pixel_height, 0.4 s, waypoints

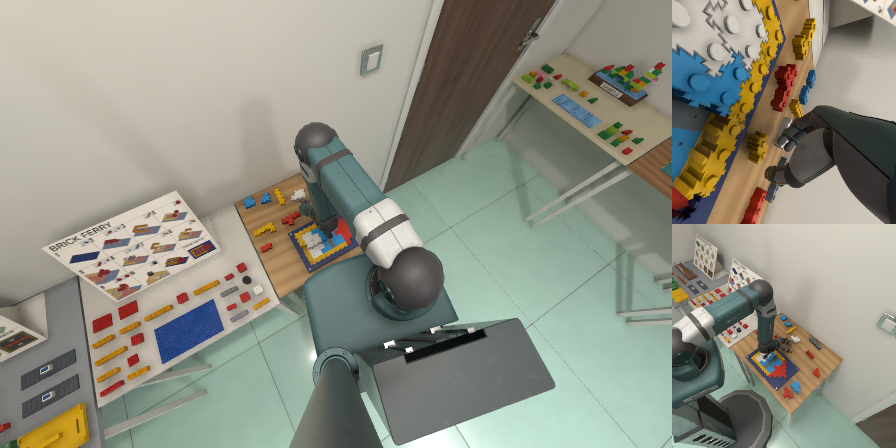R -96 945 531, 21 65 73, -98 13 17, 36, tips 15 21 125, 21 72 125, 4 72 125. Base. Camera 994, 0 91 42, 100 0 0

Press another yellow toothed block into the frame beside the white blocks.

R313203050461534516518t500491500i500509500m500509500 B500500500
